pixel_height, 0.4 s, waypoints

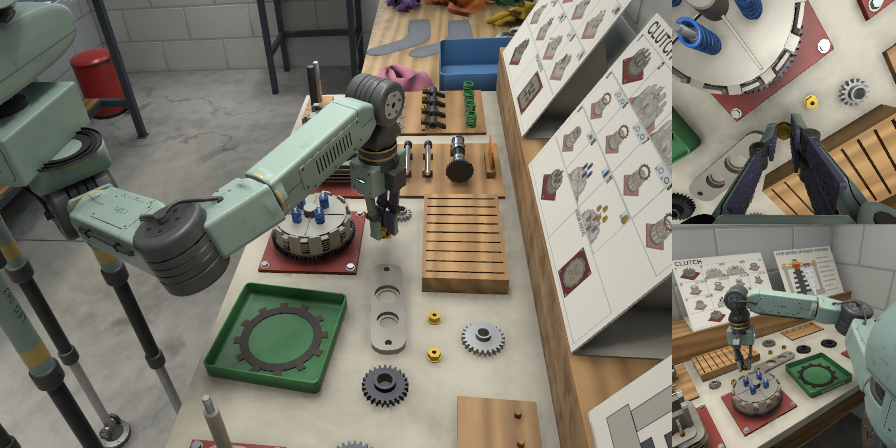R 24 629 797, 0 100 1, 70 0 71, 16. Base. Camera 691, -6 61 79, 100 9 0

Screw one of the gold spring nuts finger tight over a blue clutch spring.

R352200116499443500484 B500500500
